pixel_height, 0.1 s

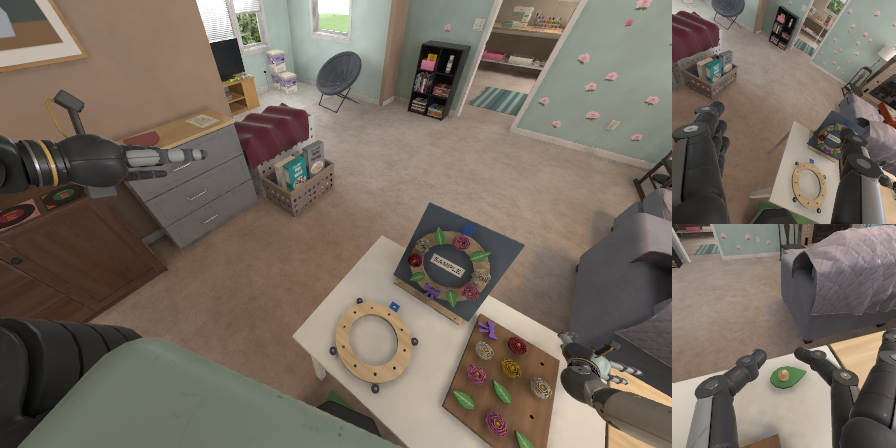R 761 784 224, 73 45 51, 60 -7 -80, 32, tips 0 -30 145, 23 103 129, 0 20 147, -23 102 129. L -305 245 394, 49 43 76, 86 -34 -37, 126, tips 0 76 145, 23 -74 147, 0 -74 147, -23 -74 147. Base. Camera 860, 0 73 68, 100 0 0

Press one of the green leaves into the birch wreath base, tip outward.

R581345066500499499491t500506498i500498502m500490496r500499501 L173158615500500500500 B500500500
